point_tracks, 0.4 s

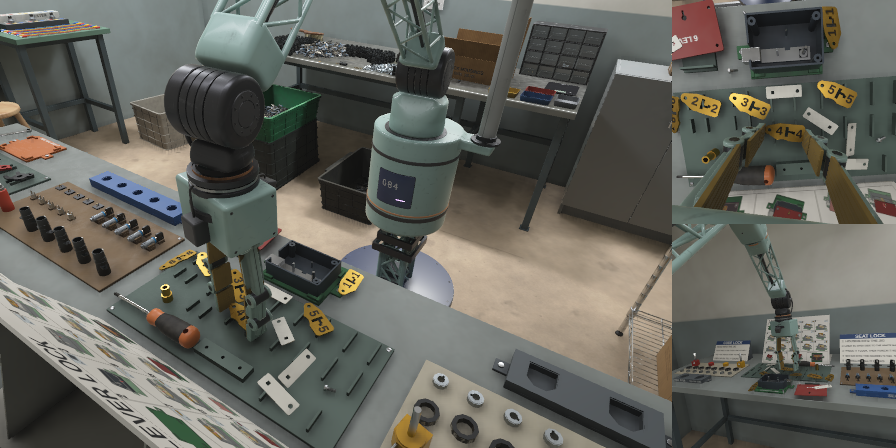R -157 141 670, -5 82 57, 72 42 -55, 74. Base. Camera 1386, 5 -83 -56
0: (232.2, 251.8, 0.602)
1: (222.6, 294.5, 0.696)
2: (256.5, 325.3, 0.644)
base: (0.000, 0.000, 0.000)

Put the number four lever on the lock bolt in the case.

0: (235.1, 231.2, 0.591)
1: (230.5, 276.3, 0.688)
2: (254.8, 309.2, 0.629)
